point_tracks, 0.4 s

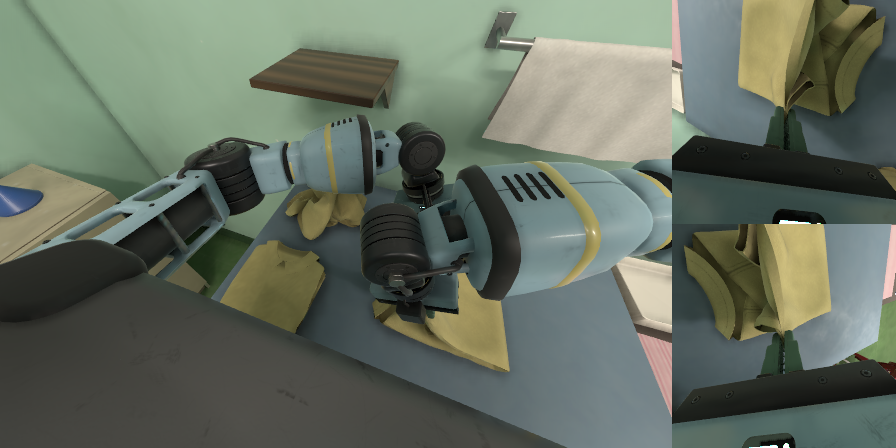R 154 147 386, 45 60 67, 85 -4 -53, 4. L 207 34 476, 37 75 54, -85 4 53, 4. Base. Head 20 52. Camera 519, 0 -62 -78
0: (408.9, 278.6, 0.306)
1: (417.4, 307.5, 0.392)
2: (432.3, 309.8, 0.379)
10: (423.8, 192.3, 0.411)
11: (426.6, 239.1, 0.482)
12: (438.6, 239.1, 0.470)
base: (0.000, 0.000, 0.000)
head: (0.353, 0.900)

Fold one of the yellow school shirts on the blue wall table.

0: (377.9, 284.0, 0.348)
1: (399.8, 310.6, 0.426)
2: (411.5, 311.9, 0.412)
10: (398.1, 204.6, 0.453)
11: (411.2, 246.3, 0.516)
12: (421.1, 245.7, 0.503)
head: (0.351, 0.898)
